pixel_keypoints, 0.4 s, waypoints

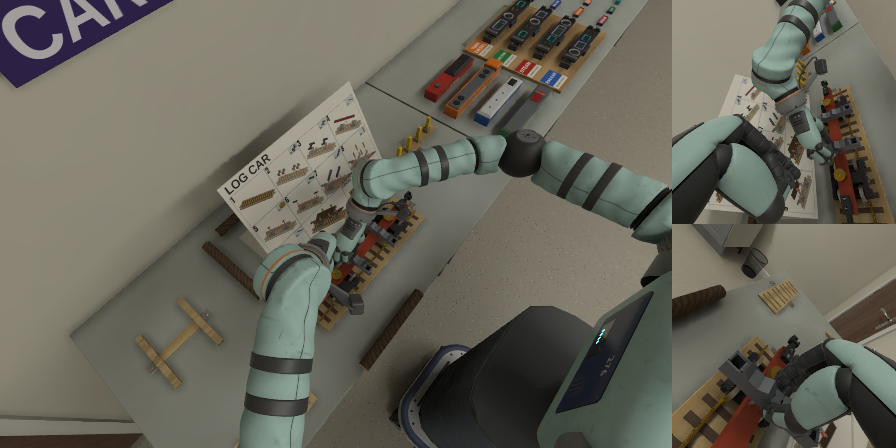R 32 71 822, 4 49 87, -65 67 -35, 11, tips 12 27 104, 19 50 105, 5 50 105. L -16 73 625, 4 49 87, -17 86 -48, 0, tips 18 -37 67, 15 -40 105, 5 -37 62. Base. Camera 1711, -4 -49 -87

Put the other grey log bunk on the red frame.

R512511511515543507510552512t502519493i499490496m499492496 L485513500489569500491554500t500500501i500501500m500500500 B500501500
